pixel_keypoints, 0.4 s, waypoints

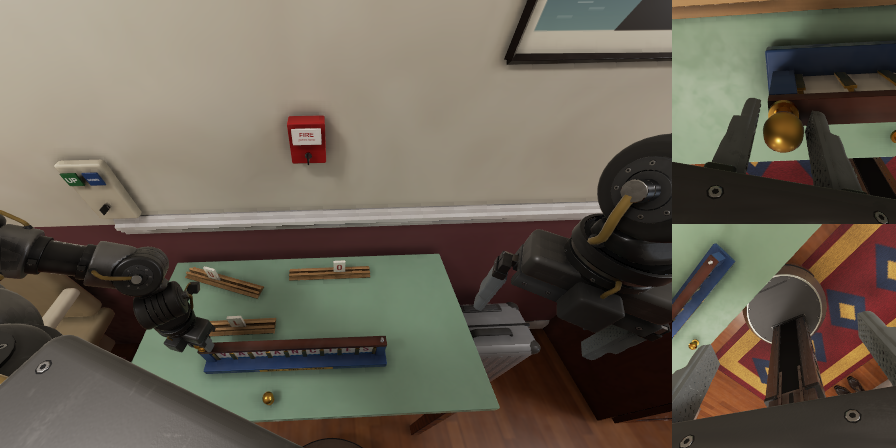R 244 121 326, 0 70 71, 86 36 -36, 110. L -341 304 669, 0 70 72, 97 17 -17, 37. Head 20 45. Camera 813, 0 -70 -71

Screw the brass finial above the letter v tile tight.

R764558500 L345647499367681499363673499
